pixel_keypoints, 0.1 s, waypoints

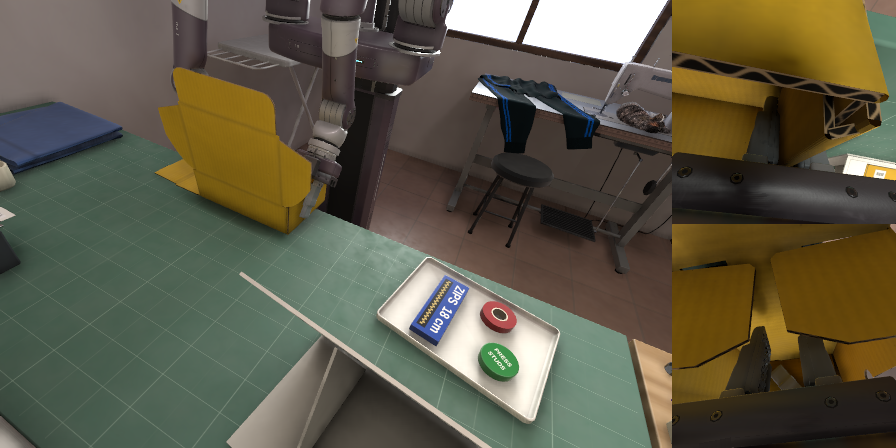R -222 -118 806, 41 84 35, 44 -51 74, 29. L -78 -29 737, -36 93 8, 89 37 -28, 15. Base. Camera 1233, 12 -78 -62

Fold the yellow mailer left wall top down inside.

R367320483392396497398391470 L483407509469487512459480509 B500500500
